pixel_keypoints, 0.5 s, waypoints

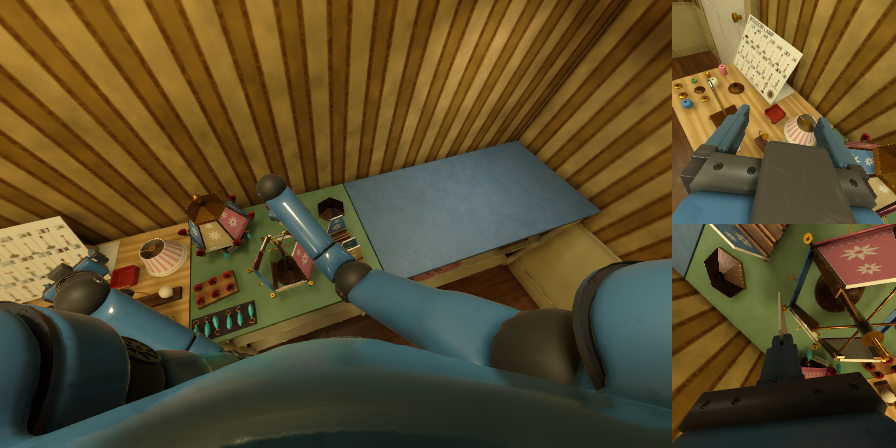R -176 -28 799, -3 29 96, -21 93 -29, 3. L -667 119 573, -79 -11 61, 47 -75 47, 94. Base. Camera 934, 0 -54 -84

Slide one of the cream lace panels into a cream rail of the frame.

R429474489437493486437497489 L245587500 B500500500
